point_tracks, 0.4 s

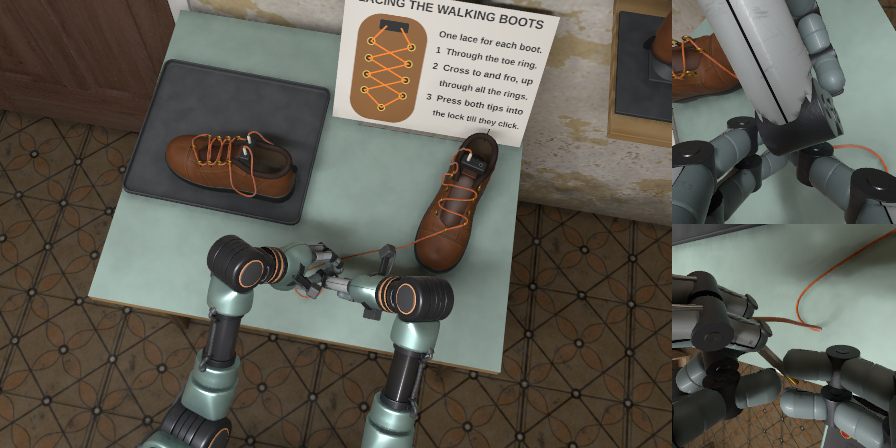R 4 114 1275, -56 0 83, 80 27 54, 0, tips 0 -10 129, 12 8 130, -12 5 129. L -11 81 1263, 60 9 80, -50 82 28, 0, tips 0 6 147, 12 -7 148, -12 -4 148. Base. Camera 2144, 1 -36 -93
0: (377.3, 291.5, 1.175)
1: (332.6, 284.7, 1.269)
2: (341.4, 287.2, 1.280)
3: (0.000, -0.010, 0.129)
4: (0.012, 0.008, 0.130)
5: (-0.012, 0.005, 0.129)
10: (284.9, 265.3, 1.168)
11: (325.9, 272.6, 1.266)
12: (331.4, 263.7, 1.261)
13: (0.000, 0.006, 0.147)
14: (0.012, -0.007, 0.148)
15: (-0.012, -0.004, 0.148)
base: (0.000, 0.000, 0.000)

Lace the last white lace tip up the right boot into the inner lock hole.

0: (377.3, 291.5, 1.175)
1: (330.8, 284.2, 1.267)
2: (343.2, 287.7, 1.282)
3: (0.000, -0.014, 0.129)
4: (0.012, 0.012, 0.130)
5: (-0.012, 0.012, 0.130)
10: (284.7, 265.3, 1.168)
11: (325.8, 272.5, 1.266)
12: (331.3, 263.7, 1.260)
13: (0.000, -0.002, 0.143)
14: (0.012, 0.000, 0.145)
15: (-0.012, 0.003, 0.146)
